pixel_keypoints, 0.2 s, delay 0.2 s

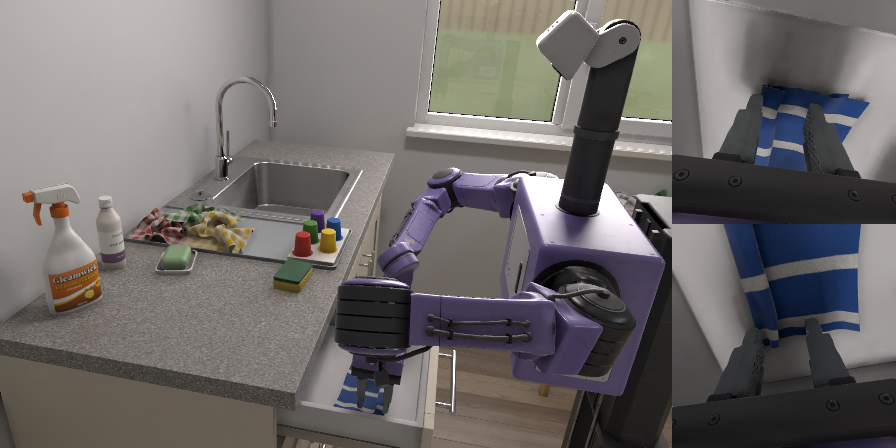R 123 274 1260, -6 91 41, -97 -15 18, 41. L 76 356 1075, -6 91 41, -97 -15 18, 40. Base. Camera 1555, 4 -91 -41

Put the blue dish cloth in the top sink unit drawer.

R555589489565658490538652490 L541668488522739488551747487 B500500500
